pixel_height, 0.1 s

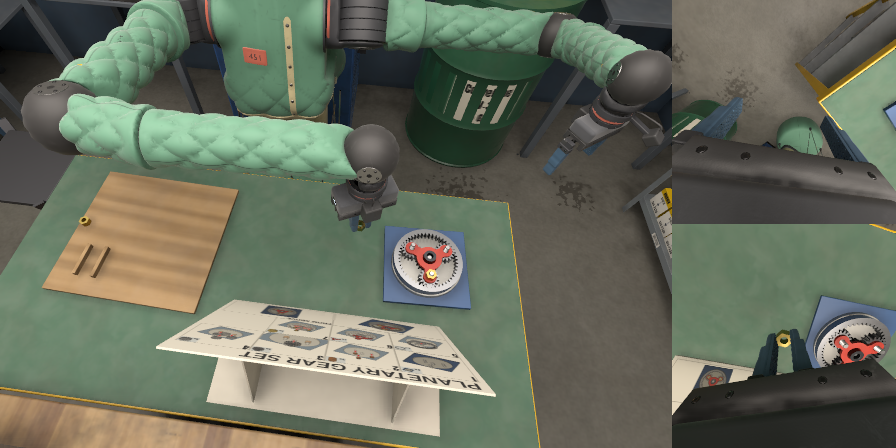R 59 640 376, 0 100 1, 95 0 33, 18. L 521 617 531, 0 100 0, -88 0 -47, 110. Camera 746, 1 86 50, 100 -2 0

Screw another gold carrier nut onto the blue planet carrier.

R381226105499481500482 L569157129
